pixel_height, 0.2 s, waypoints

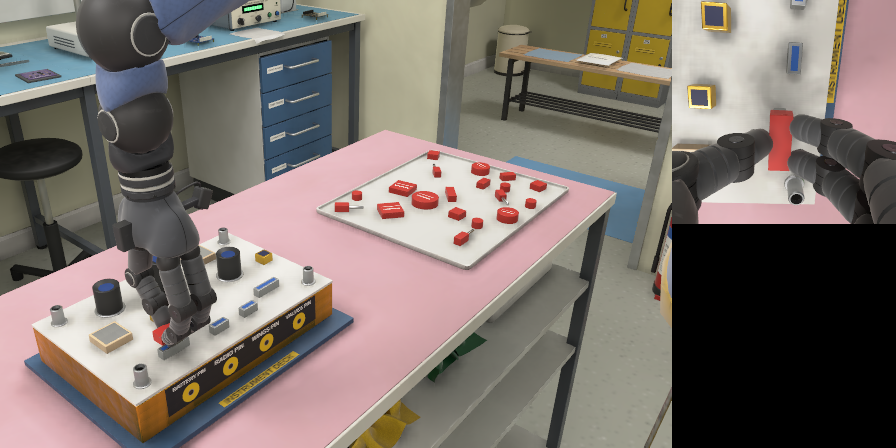R -204 493 684, 4 100 -2, 76 -4 -65, 12, tips 0 -20 176, 15 13 177, -15 14 178. Base. Camera 616, 0 46 89, 100 0 0

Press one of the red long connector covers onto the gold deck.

R171326114501501499489t500524490i500482492m500483493 B500501500
